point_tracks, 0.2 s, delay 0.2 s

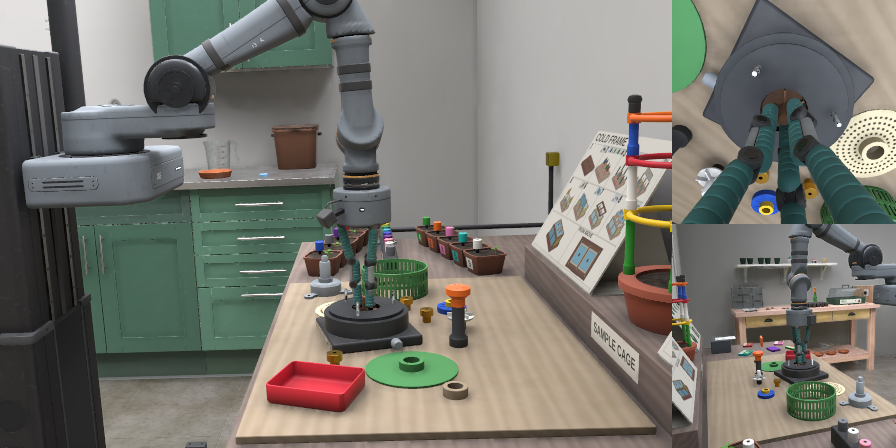R 53 133 1256, 4 98 18, -100 3 6, 12. Base. Camera 439, -4 -98 -18
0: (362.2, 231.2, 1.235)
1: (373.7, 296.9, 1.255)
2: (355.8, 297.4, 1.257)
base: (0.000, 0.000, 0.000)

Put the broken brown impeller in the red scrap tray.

0: (362.0, 223.4, 1.232)
1: (372.2, 289.3, 1.253)
2: (356.8, 289.8, 1.254)
